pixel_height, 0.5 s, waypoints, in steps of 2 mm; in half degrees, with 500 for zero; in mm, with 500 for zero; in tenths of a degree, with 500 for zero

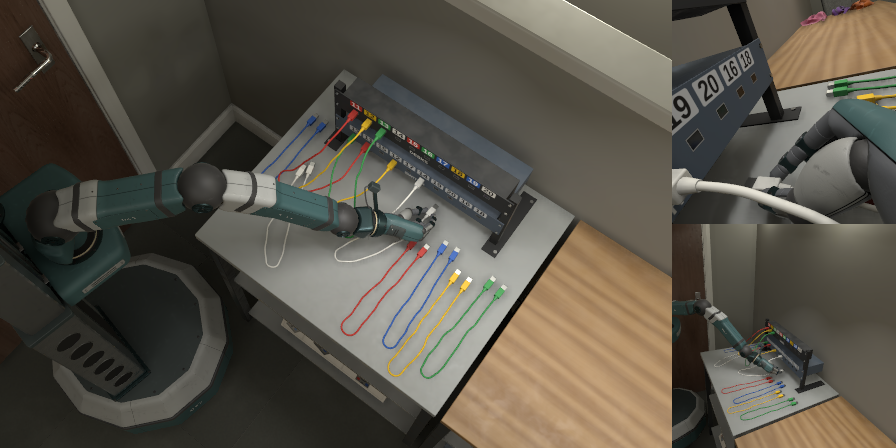R 203 1648 711, 59 52 61, 72 0 -70, 1, tips 16 34 124, 16 58 125, 7 44 64. Base. Camera 2480, -1 92 38, 100 1 0

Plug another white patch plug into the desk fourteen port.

R417201462506504504499t501510497i502491497m500501499 B500500500
